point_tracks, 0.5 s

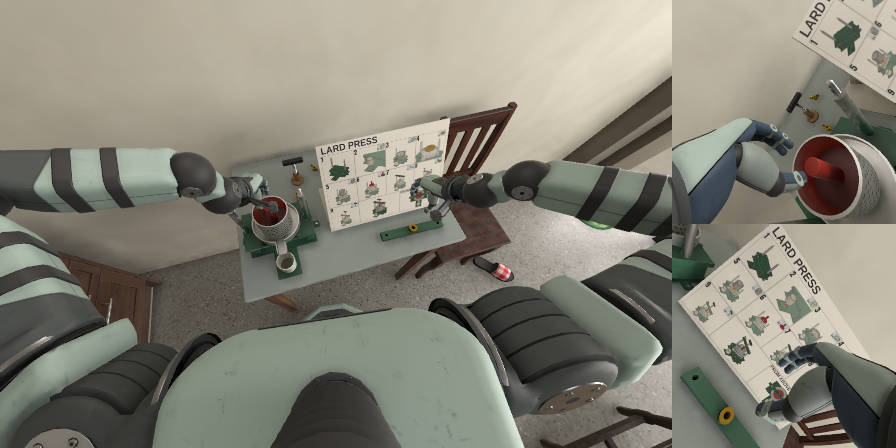R 243 -67 643, -1 43 90, -37 -84 40, 53, tips 13 8 105, 20 74 105, 5 73 105, -8 34 55. L -201 -69 615, 0 41 91, 2 91 -41, 32, tips 12 -16 104, 20 -61 106, 6 -61 105, -8 -35 49. Base. Head -8 64. Camera 739, 0 -44 -90
0: (437.7, 173.1, 0.535)
1: (426.9, 210.2, 0.629)
2: (413.5, 189.7, 0.658)
3: (0.013, 0.008, 0.105)
4: (0.020, 0.074, 0.105)
5: (0.005, 0.073, 0.105)
6: (-0.008, 0.034, 0.055)
10: (245.5, 170.3, 0.506)
11: (260.4, 206.1, 0.605)
12: (262.7, 189.7, 0.626)
13: (0.012, -0.016, 0.104)
14: (0.020, -0.061, 0.106)
15: (0.006, -0.061, 0.105)
16: (-0.008, -0.035, 0.049)
base: (0.000, 0.000, 0.000)
head: (-0.140, 1.118)

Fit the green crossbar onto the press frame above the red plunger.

0: (429.7, 201.0, 0.635)
1: (420.1, 229.4, 0.728)
2: (411.5, 211.0, 0.758)
3: (0.013, 0.008, 0.104)
4: (0.020, 0.071, 0.106)
5: (0.005, 0.070, 0.105)
6: (-0.008, 0.033, 0.056)
10: (219.9, 158.2, 0.541)
11: (233.0, 194.0, 0.639)
12: (244.6, 179.9, 0.660)
13: (0.012, -0.016, 0.105)
14: (0.020, -0.063, 0.105)
15: (0.006, -0.063, 0.105)
16: (-0.008, -0.034, 0.056)
head: (-0.140, 1.117)
